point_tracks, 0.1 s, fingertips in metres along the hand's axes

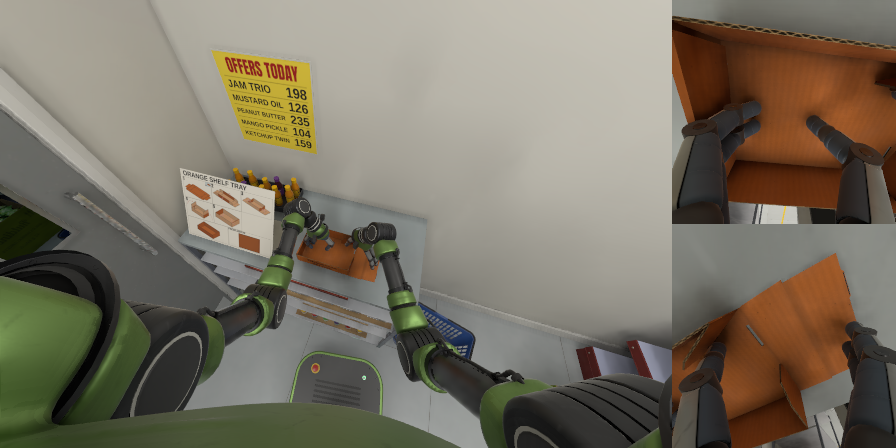R 102 127 939, 3 60 80, 72 54 -43, 126, tips 0 -75 146, 12 74 147, -12 73 147. L -71 95 968, -1 58 82, 95 25 -17, 50, tips 0 34 146, 12 -33 147, -12 -34 147. Base. Camera 862, 0 -58 -81
0: (361.2, 237.6, 0.843)
1: (346.2, 243.2, 0.970)
2: (373.2, 264.0, 0.907)
3 thumb: (0.000, -0.075, 0.146)
4 index: (0.012, 0.074, 0.147)
5 middle: (-0.012, 0.073, 0.147)
10: (316.9, 229.7, 0.870)
11: (326.3, 247.2, 0.962)
12: (311.0, 242.9, 0.974)
13 thumb: (0.000, 0.034, 0.146)
14 index: (0.012, -0.033, 0.147)
15 middle: (-0.012, -0.034, 0.147)
base: (0.000, 0.000, 0.000)

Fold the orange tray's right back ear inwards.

0: (361.0, 237.1, 0.845)
1: (346.0, 242.7, 0.972)
2: (372.9, 263.5, 0.910)
3 thumb: (0.000, -0.076, 0.145)
5 middle: (-0.012, 0.074, 0.147)
10: (317.6, 232.0, 0.879)
11: (327.3, 249.4, 0.971)
12: (310.1, 244.5, 0.983)
13 thumb: (0.000, 0.042, 0.148)
14 index: (0.012, -0.033, 0.146)
15 middle: (-0.012, -0.036, 0.147)
